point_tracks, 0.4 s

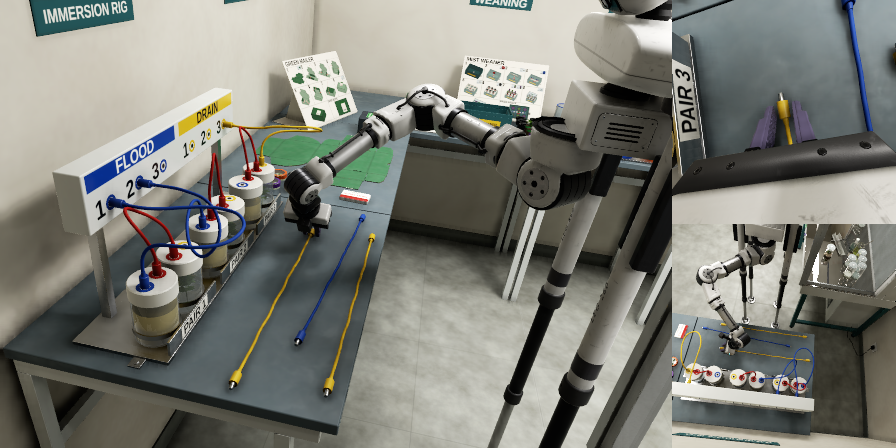R -65 17 1308, 5 46 89, 97 18 -15, 23. Camera 668, 8 -87 -48
0: (306.0, 207.6, 1.202)
1: (302.8, 228.1, 1.311)
2: (318.6, 231.0, 1.305)

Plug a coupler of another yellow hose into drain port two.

0: (306.0, 207.4, 1.201)
1: (307.0, 228.8, 1.309)
2: (314.4, 230.1, 1.306)
